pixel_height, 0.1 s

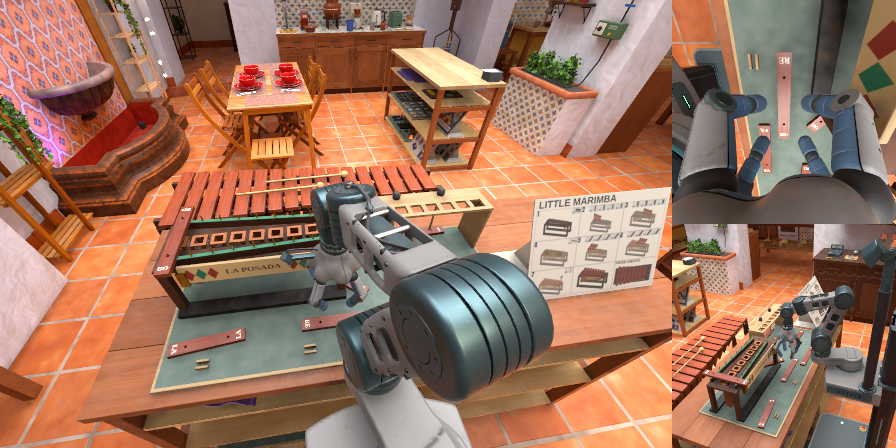R -2 561 372, 0 100 0, 60 0 80, 68, tips 0 -43 157, 43 0 157, 0 43 157, -44 0 158. Base. Head -8 43. Camera 723, 0 68 73, 100 0 0

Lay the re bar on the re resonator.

R334294144500500500501t500500500i500500500m500500500r500500500 B500500500
